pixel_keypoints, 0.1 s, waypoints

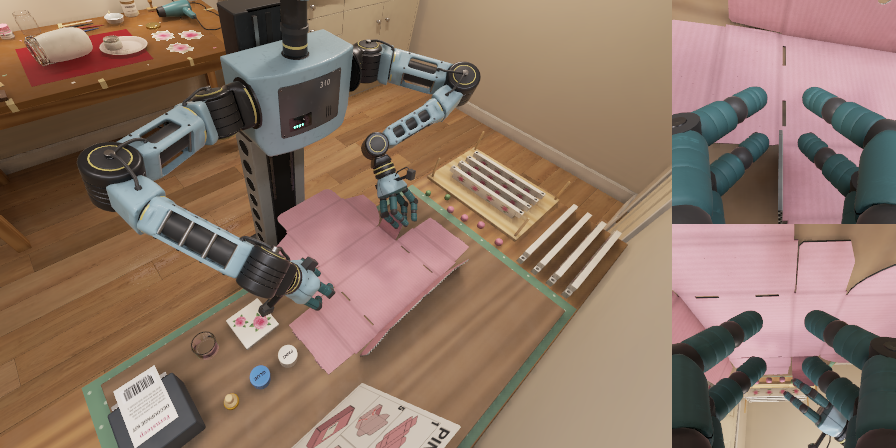R -42 137 729, 34 27 90, -65 -62 43, 27, tips 18 -22 131, 19 21 131, -19 21 131, -19 -21 131. L 191 -10 920, 38 92 7, -73 34 -60, 22, tips 19 20 131, 19 -19 130, -19 -19 130, -19 18 130. Base. Camera 782, 6 -63 -77

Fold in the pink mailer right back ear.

R455582501486601503473582499i500500500m500500500r500501500 L542436532553496537561491530t500498500i500502500m500502500r500499500 B500500500
